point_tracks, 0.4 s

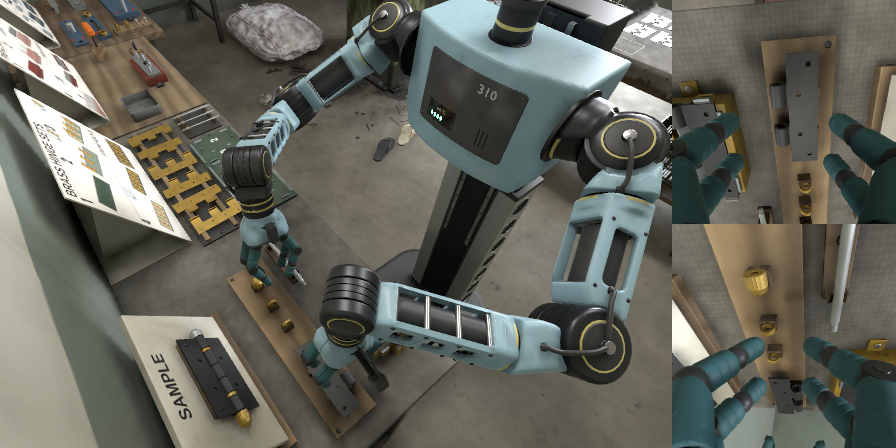R -121 91 740, 12 85 51, 84 -36 41, 28, tips 19 -22 131, 19 22 131, -19 22 131, -19 -22 131. L 9 224 628, -3 60 80, -84 42 -35, 67, tips 19 42 131, 19 -41 131, -19 -41 131, -19 41 131. Base. Camera 1565, 1 -62 -79
0: (260.1, 216.8, 0.679)
1: (262.3, 274.3, 0.730)
2: (284.4, 264.3, 0.750)
3: (0.019, -0.022, 0.131)
4: (0.019, 0.022, 0.131)
5: (-0.019, 0.022, 0.131)
6: (-0.019, -0.022, 0.131)
10: (344.3, 330.3, 0.531)
11: (318.3, 371.4, 0.612)
12: (361.5, 343.0, 0.643)
13: (0.019, 0.042, 0.131)
14: (0.019, -0.041, 0.131)
15: (-0.019, -0.041, 0.131)
16: (-0.019, 0.041, 0.131)
base: (0.000, 0.000, 0.000)

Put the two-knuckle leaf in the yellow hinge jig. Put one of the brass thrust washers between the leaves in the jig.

0: (260.8, 246.0, 0.681)
1: (263.0, 300.7, 0.734)
2: (283.6, 288.8, 0.757)
4: (0.019, 0.023, 0.131)
5: (-0.019, 0.023, 0.131)
6: (-0.019, -0.023, 0.131)
10: (330.2, 339.6, 0.567)
11: (310.3, 381.0, 0.644)
12: (349.6, 349.8, 0.678)
